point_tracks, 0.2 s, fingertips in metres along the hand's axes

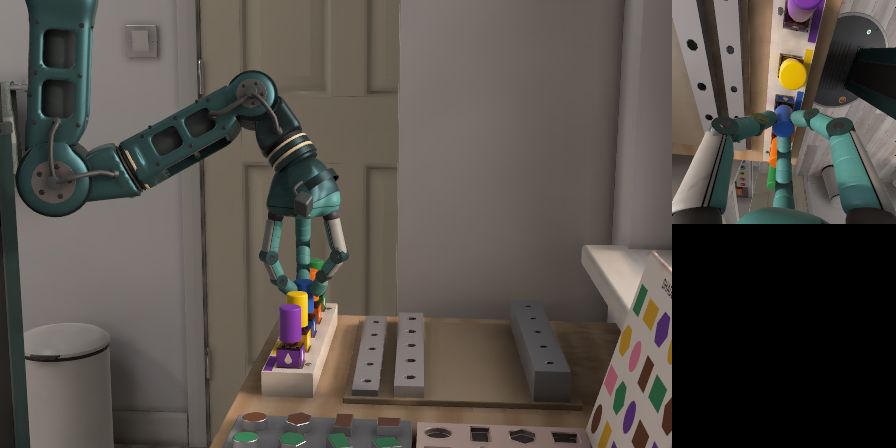R -42 76 1298, 0 98 20, -89 -9 46, 20, tips 0 -19 152, 16 9 152, -16 9 152. Base. Camera 422, 0 -98 -19
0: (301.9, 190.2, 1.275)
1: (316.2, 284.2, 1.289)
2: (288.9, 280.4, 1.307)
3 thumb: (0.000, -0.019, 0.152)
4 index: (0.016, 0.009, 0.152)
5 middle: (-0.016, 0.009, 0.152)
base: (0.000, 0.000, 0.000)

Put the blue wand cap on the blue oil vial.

0: (302.6, 190.3, 1.275)
1: (309.6, 284.2, 1.289)
2: (297.0, 280.5, 1.308)
3 thumb: (0.000, -0.009, 0.147)
4 index: (0.002, 0.002, 0.144)
5 middle: (-0.002, 0.002, 0.144)
